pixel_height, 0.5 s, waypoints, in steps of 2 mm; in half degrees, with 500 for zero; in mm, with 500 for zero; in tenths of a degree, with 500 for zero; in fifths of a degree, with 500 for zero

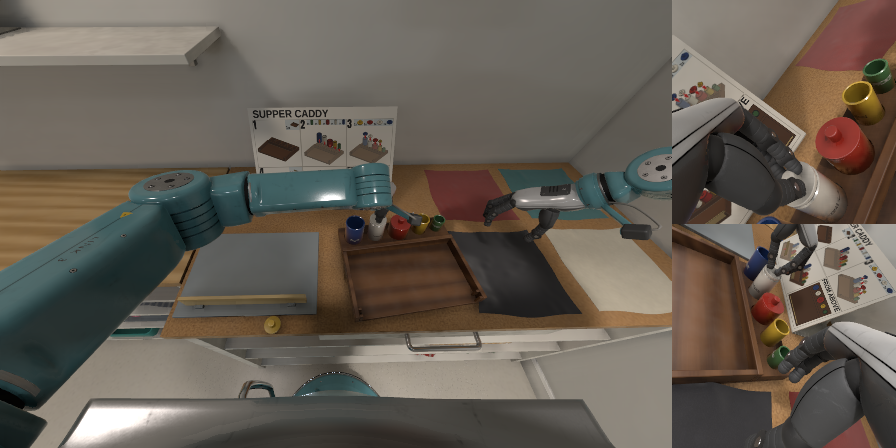R 398 413 311, 0 100 0, -82 0 57, 68, tips 15 5 124, 21 88 125, 4 88 125. L 116 442 374, 5 100 4, -35 6 -94, 5, tips 14 -34 124, 21 -53 125, 3 -56 125. Base. Head 0 52. Camera 1357, 0 79 62, 100 0 0

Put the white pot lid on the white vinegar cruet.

R507227472500500500501t500499500i500500500m500501500 L380216455500500500495t503482493i499513495m500506497 B500500500 E499500
